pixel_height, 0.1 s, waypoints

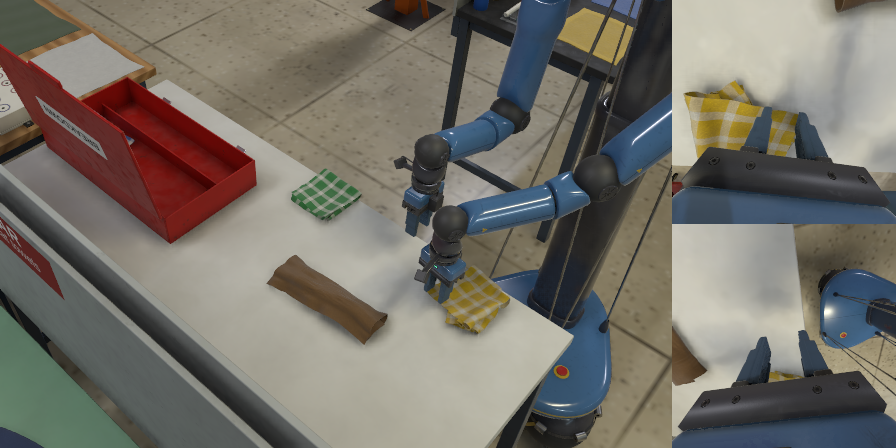R 228 1224 1176, -3 100 -4, 67 5 74, 41. L 265 1276 1016, 0 100 0, -65 0 76, 34. Base. Camera 1305, 2 72 69, 100 -3 0

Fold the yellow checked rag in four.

R416223080499501501500 L434293015499499500500 B500500500
